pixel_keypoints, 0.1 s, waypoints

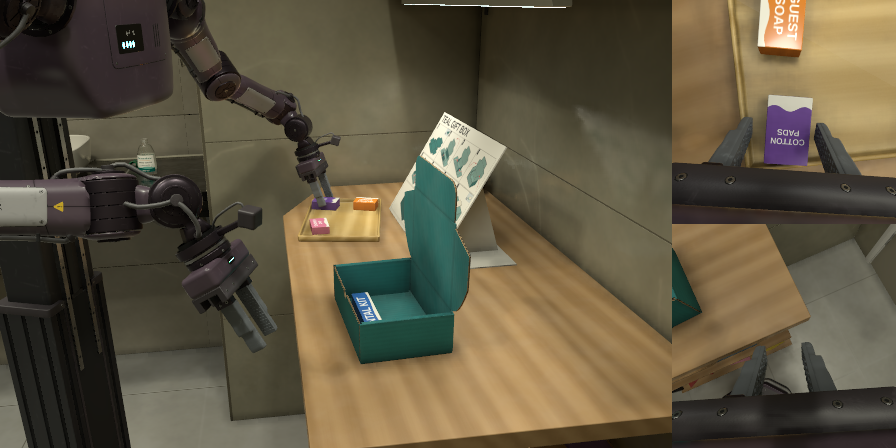R -100 146 827, 52 84 17, -22 33 -92, 36. L -31 -73 1732, 34 91 24, -26 34 -91, 65. Base. Camera 556, -3 -94 -34

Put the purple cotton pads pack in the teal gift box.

R375551500431647500417677500 L473400500484467502492454498 B500500500
